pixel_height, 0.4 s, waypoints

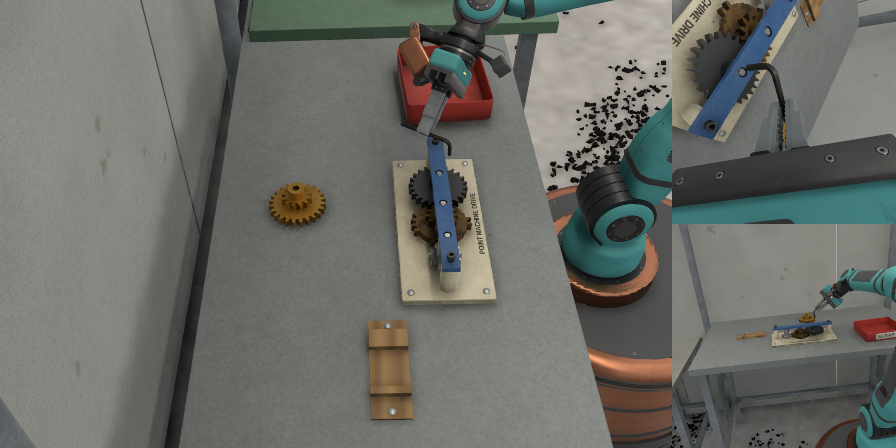R 121 818 976, -41 66 -63, -32 -75 -58, 5. Camera 971, -3 73 68, 100 4 0

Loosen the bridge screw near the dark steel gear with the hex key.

R424098143484552511495
